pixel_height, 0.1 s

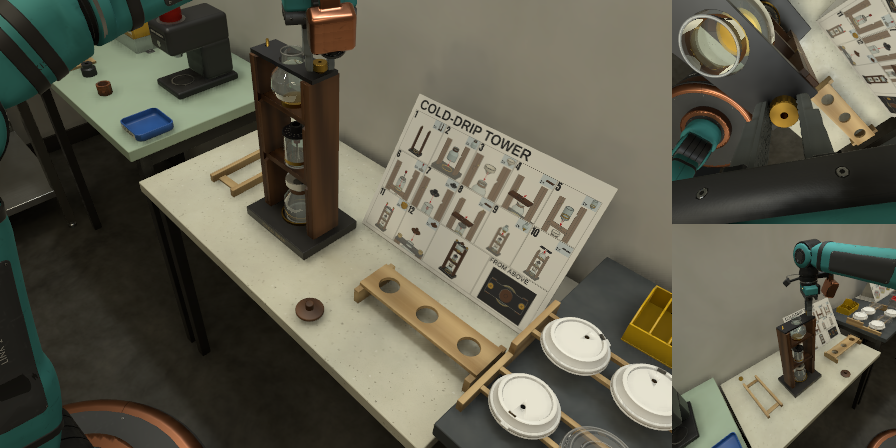R -25 403 855, 0 100 0, 98 0 18, 25. Base. Camera 804, 0 67 75, 100 0 0

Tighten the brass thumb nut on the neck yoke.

R319062400499566500494 B500500500
